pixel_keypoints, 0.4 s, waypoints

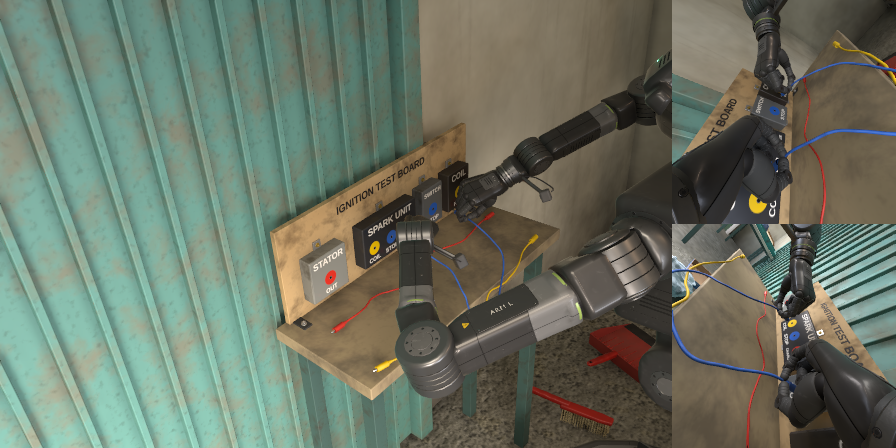R 313 -10 1596, -34 66 67, -85 9 -52, 0, tips 17 37 106, 20 53 108, 7 45 63, -10 43 56, -22 41 51. L 186 65 1494, -15 54 83, -45 71 -54, 0, tips 16 -38 106, 19 -51 108, 6 -45 63, -10 -43 56, -21 -42 51. Base. Camera 925, -10 -85 -52

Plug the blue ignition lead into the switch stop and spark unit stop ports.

R645439510621492504616493502t501506497i500495497m500499500r500500500l500500500 L587499508576541511582529511t502494497i501506496m500500499r500500500l500501500 B499500500
